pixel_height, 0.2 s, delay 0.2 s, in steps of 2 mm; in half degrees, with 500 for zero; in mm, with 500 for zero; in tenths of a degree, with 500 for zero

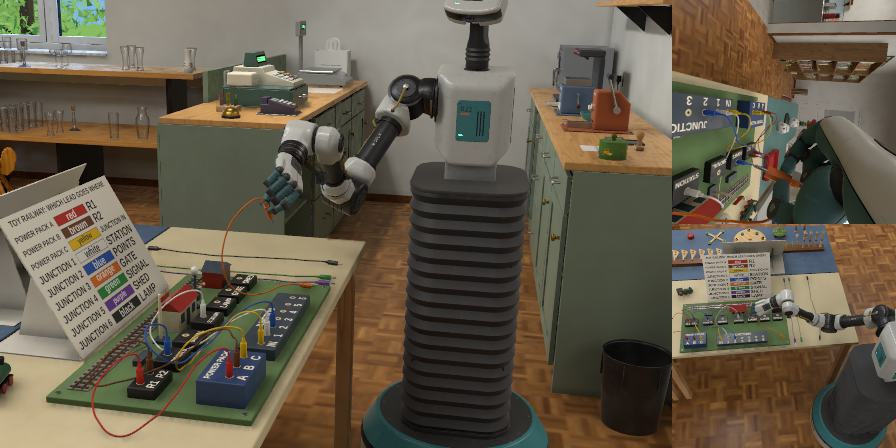R -141 417 1614, -65 65 -40, 49 -5 -87, 0, tips 19 35 106, 19 56 108, 7 45 63, -10 44 55, -22 42 51. Base. Camera 1416, 1 26 96, 100 -2 0

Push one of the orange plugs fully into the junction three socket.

R263257461494509522499t501515491i502485490m500500500r500500500l500500500 B500500500
